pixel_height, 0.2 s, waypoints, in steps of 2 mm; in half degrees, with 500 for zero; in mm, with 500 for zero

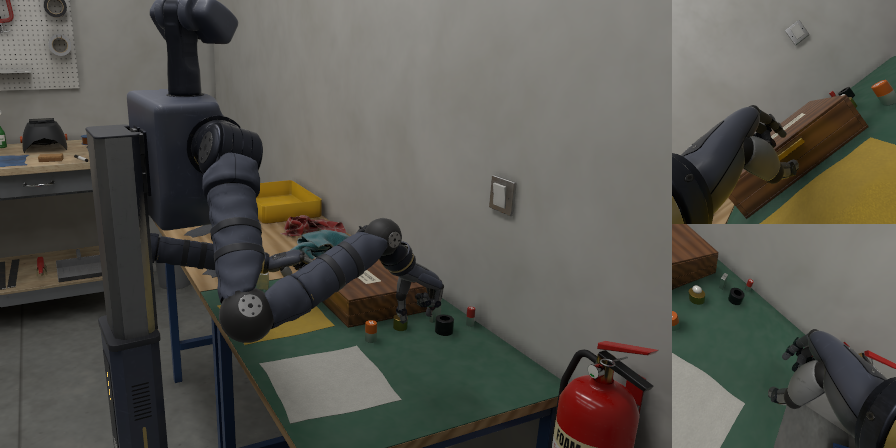R 180 598 1220, 0 100 0, 88 0 48, 32, tips 15 14 125, 15 79 126, 6 43 74, -10 40 66, -21 39 60. L -55 704 1634, 69 72 12, -71 70 -12, 26, tips 15 -19 124, 15 -75 125, 6 -44 74, -10 -40 66, -21 -39 60. Camera 1607, 0 31 95, 100 -1 0

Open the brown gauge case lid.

R415313504500500500501t500499500i500500500m500500500r500500500l500500500 L313282448500500500501t500500500i500499500m500500499r500500499l500500500
